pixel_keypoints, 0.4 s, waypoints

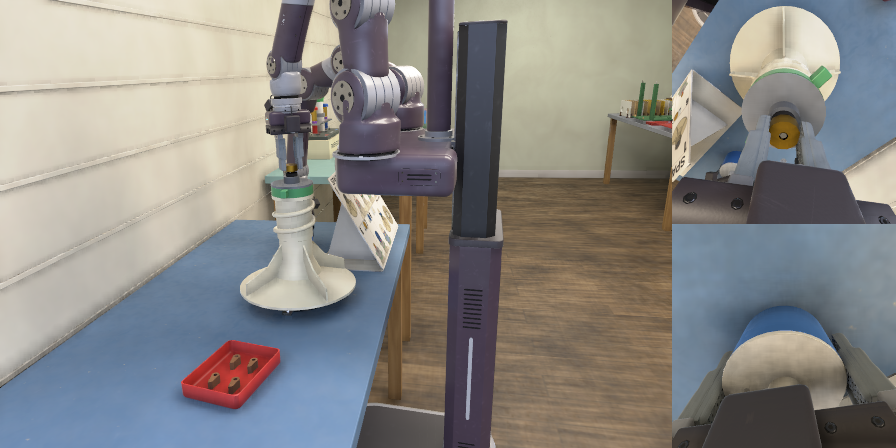R -120 45 1653, 3 95 30, 61 -26 75, 94. L -106 -140 1186, 4 96 29, -93 14 -33, 29. Base. Camera 548, -4 -96 -29

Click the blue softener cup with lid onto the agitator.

R461466500455523509470514491 L451332500450410505458409496 B500500500
